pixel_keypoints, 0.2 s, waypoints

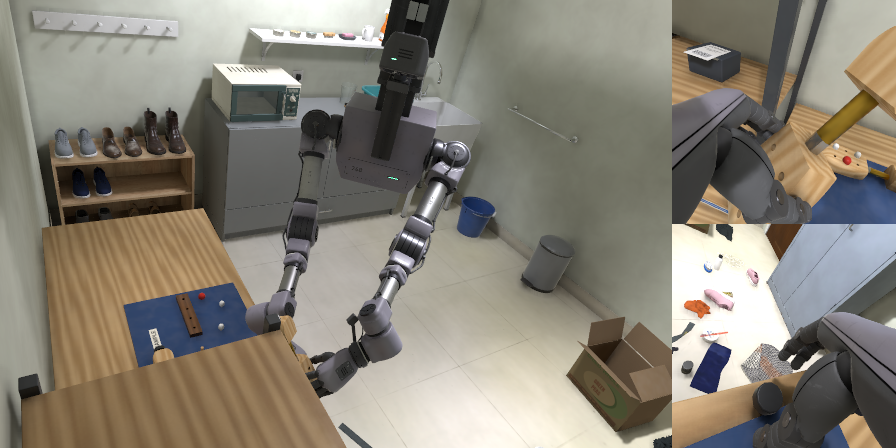R -139 444 1408, -17 82 54, 95 29 -14, 74, tips 15 2 124, 25 92 126, 5 91 125, -11 40 66, -27 38 60. L -85 370 1163, -77 28 57, 44 -42 79, 73, tips 13 -5 124, 25 -92 128, 5 -93 126, -15 -92 121, -31 -61 109. Base. Camera 1200, 18 -82 -54

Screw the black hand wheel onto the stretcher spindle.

R457683506441716505464729507t500511500i499490500m500490500r500501499l500500499 L502712499473704494458735504t504464494i499513502m500513500r500503500l499499500 B500500500
